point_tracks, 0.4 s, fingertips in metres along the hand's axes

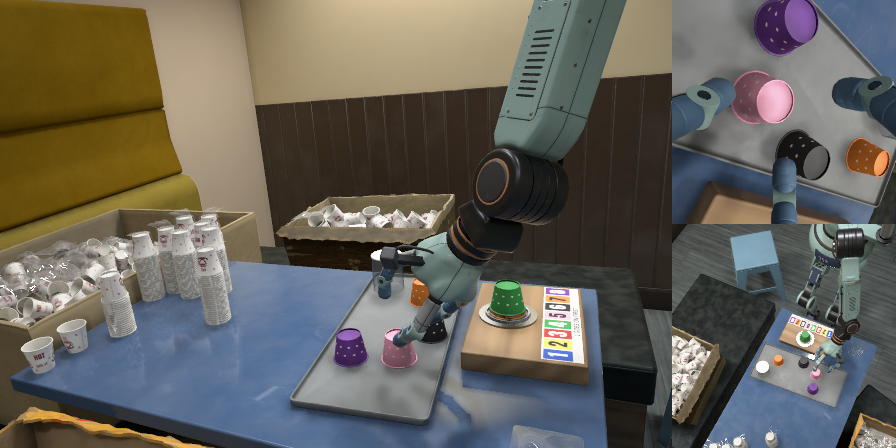R 99 125 705, -38 65 65, 28 -59 76, 69, tips 0 -43 147, 37 21 147, -37 21 147. Camera 419, -10 -95 -29
0: (452.5, 261.0, 0.626)
1: (400.4, 337.6, 0.671)
2: (411.8, 291.1, 0.738)
3 thumb: (0.000, -0.043, 0.147)
4 index: (0.037, 0.021, 0.147)
5 middle: (-0.037, 0.021, 0.147)

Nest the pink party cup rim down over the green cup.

0: (435.0, 277.6, 0.656)
1: (387.2, 345.9, 0.706)
2: (397.4, 307.5, 0.763)
3 thumb: (0.000, -0.034, 0.147)
4 index: (0.030, 0.018, 0.147)
5 middle: (-0.030, 0.017, 0.147)
